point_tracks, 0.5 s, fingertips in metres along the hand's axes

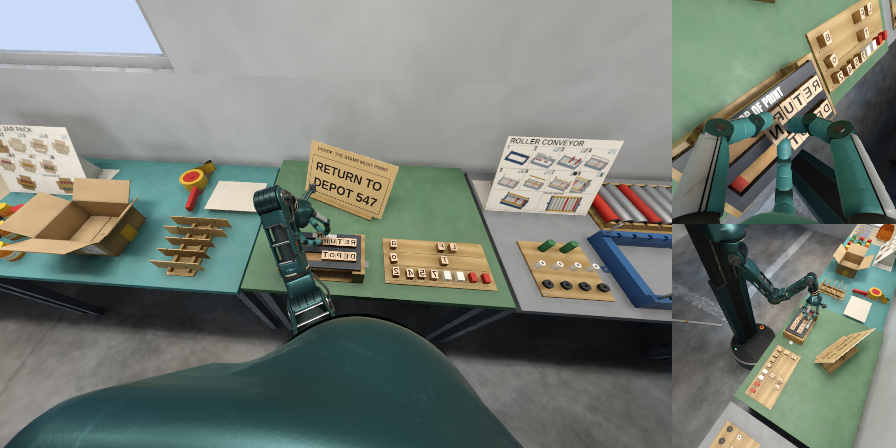R -47 31 717, 55 53 65, 36 56 -75, 24, tips 0 -24 152, 12 7 148, -21 12 152. Base. Camera 1554, 0 -59 -81
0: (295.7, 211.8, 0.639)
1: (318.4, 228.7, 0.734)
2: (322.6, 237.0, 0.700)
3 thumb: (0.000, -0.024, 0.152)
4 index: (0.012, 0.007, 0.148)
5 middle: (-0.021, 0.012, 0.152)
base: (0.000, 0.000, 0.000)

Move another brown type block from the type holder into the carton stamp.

0: (294.1, 214.8, 0.650)
1: (317.2, 232.4, 0.739)
2: (320.0, 237.9, 0.717)
3 thumb: (0.000, -0.016, 0.149)
4 index: (0.012, 0.008, 0.148)
5 middle: (-0.012, 0.007, 0.148)
